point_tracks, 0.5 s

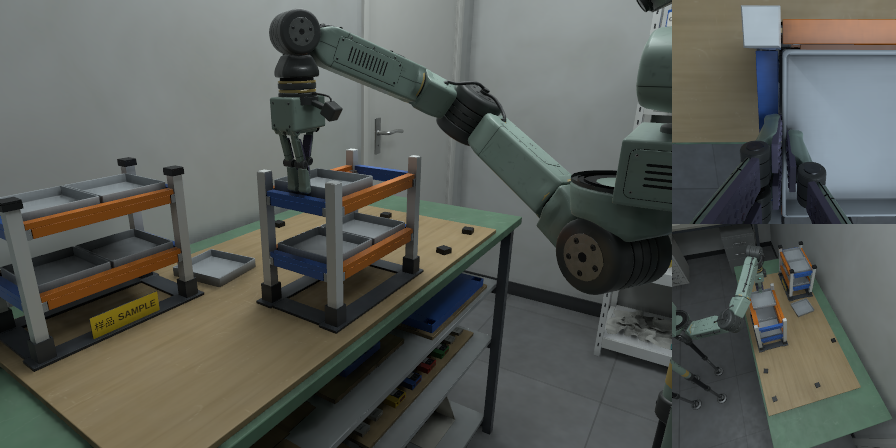R -60 -74 856, 3 95 32, 60 -27 75, 3. Base. Camera 461, -1 -95 -31
0: (297.4, 111.6, 0.818)
1: (296.7, 182.2, 0.848)
2: (305.0, 179.6, 0.865)
base: (0.000, 0.000, 0.000)

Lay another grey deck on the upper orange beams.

0: (297.3, 115.8, 0.820)
1: (297.2, 185.9, 0.851)
2: (304.7, 183.5, 0.866)
